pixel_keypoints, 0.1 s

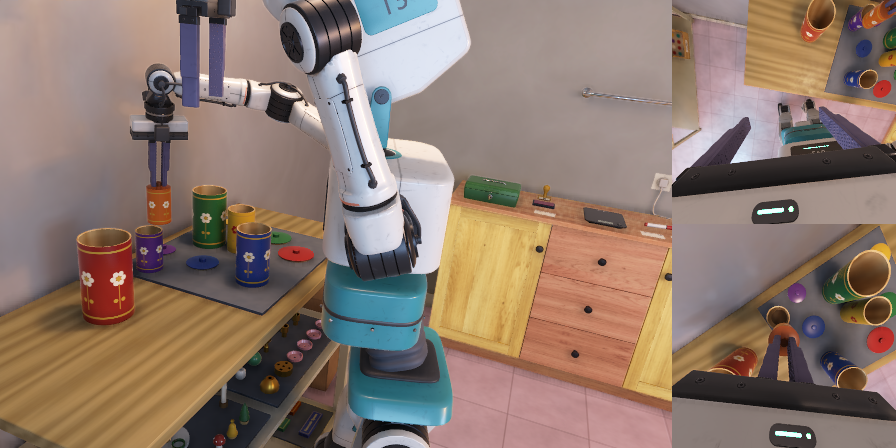R -451 -110 1349, -17 87 46, 89 -7 46, 14. L -215 -213 867, -9 93 35, 6 -34 94, 128. Base. Camera 676, 9 -93 -35

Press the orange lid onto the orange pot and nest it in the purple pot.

R315370517310436519318436514 L369188500 B500500500
